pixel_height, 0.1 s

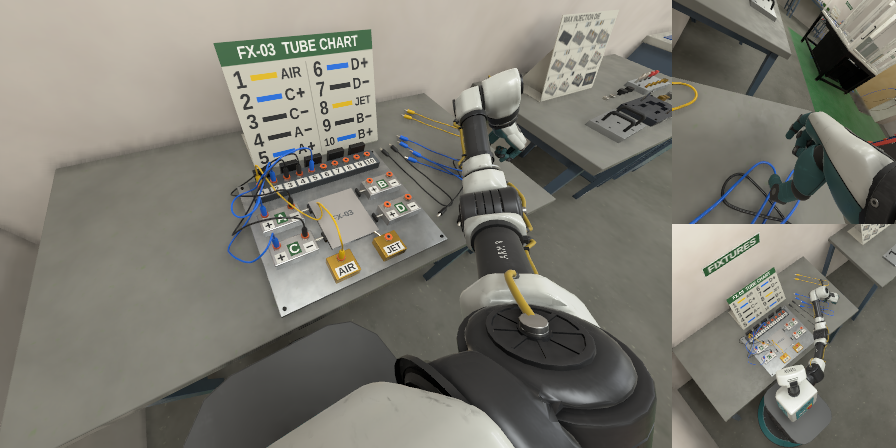R 504 430 544, 0 100 0, 100 0 -8, 40, tips 15 9 117, 15 85 118, 6 43 74, -10 40 66, -21 39 59. Base. Head -27 48. Camera 487, 6 84 55, 100 -7 0

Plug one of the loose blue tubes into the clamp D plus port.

R491155067500500500501t500499500i500500500m500500499r500500499l500500500 B500500500
